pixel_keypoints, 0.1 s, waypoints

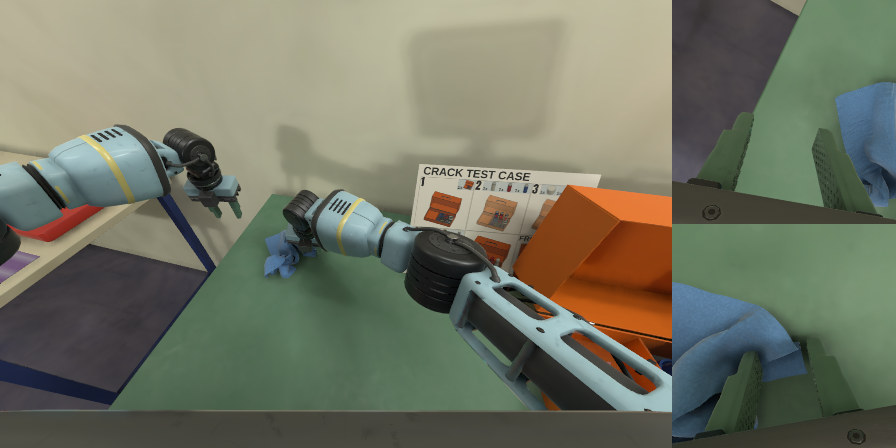R -75 80 687, 0 54 84, 99 12 -7, 36. L -302 -30 629, -1 59 81, 100 1 0, 47. Base. Head 0 44. Camera 550, 0 -72 -70

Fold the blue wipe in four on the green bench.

R470514485465541486483545486 L373435500404483500380482499 B500500500 E500500
